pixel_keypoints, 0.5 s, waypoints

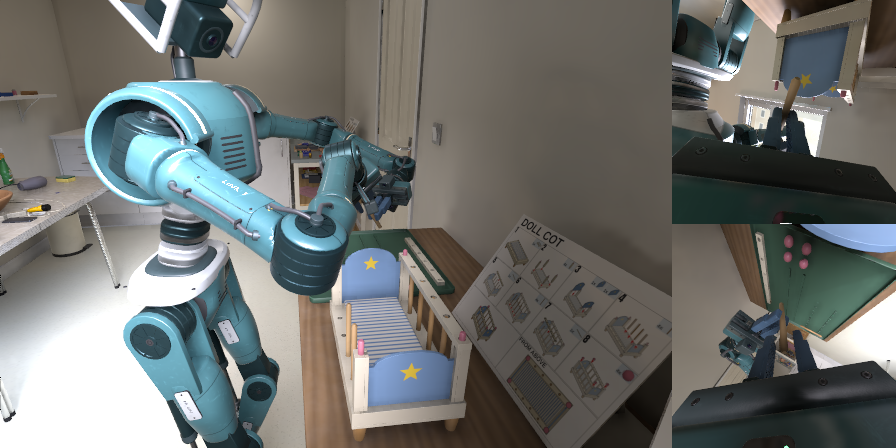R 68 -50 905, 27 36 89, -73 69 -5, 25. L 99 -24 966, -46 63 -62, 85 13 -51, 8. Base. Camera 1352, 0 -94 -35

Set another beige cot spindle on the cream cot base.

R516433500530462499525472501 L555444500542485502534483498
